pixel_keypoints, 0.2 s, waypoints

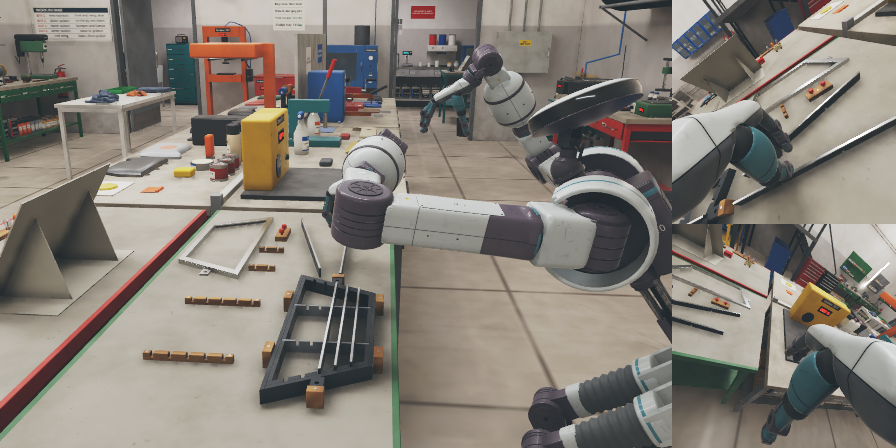R 361 -314 1920, 0 95 31, -91 -13 40, 119, tips 21 -14 152, 30 130 154, 6 130 155. L 25 0 1650, 0 95 31, 100 2 -6, 16, tips 21 -40 154, 34 -76 155, 9 -76 155. Base. Camera 1489, 0 -95 -31

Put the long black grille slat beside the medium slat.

R609302500628360500587355500t500500500i500500500 L508447518516508517501507518t500500500i500500500m500501500 B500500500
